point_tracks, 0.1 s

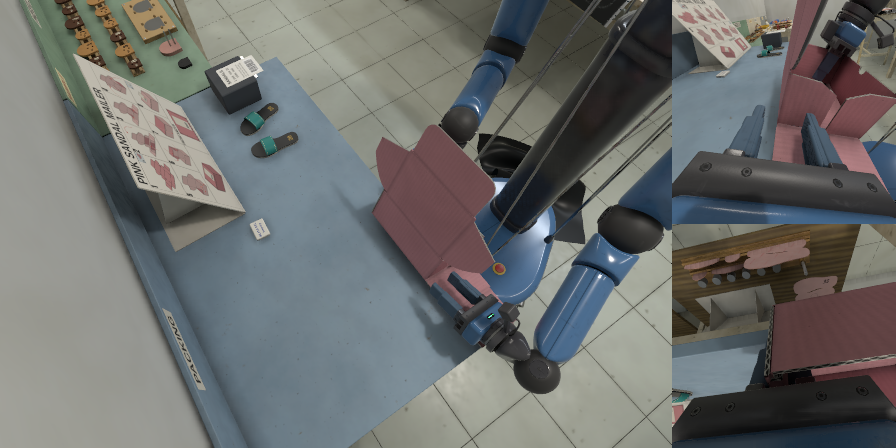R 169 -69 958, -42 63 65, 55 75 -38, 13. L 231 128 809, -58 -61 53, 81 -35 48, 47. Base. Camera 1657, -3 -43 -90
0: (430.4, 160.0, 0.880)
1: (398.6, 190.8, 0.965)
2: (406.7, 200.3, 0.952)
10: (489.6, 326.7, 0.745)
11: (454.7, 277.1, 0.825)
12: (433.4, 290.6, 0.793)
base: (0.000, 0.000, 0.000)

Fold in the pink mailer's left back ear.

0: (430.2, 160.3, 0.881)
1: (400.0, 192.9, 0.963)
2: (404.9, 198.6, 0.955)
10: (501.2, 329.2, 0.740)
11: (459.2, 284.7, 0.817)
12: (451.0, 288.6, 0.802)
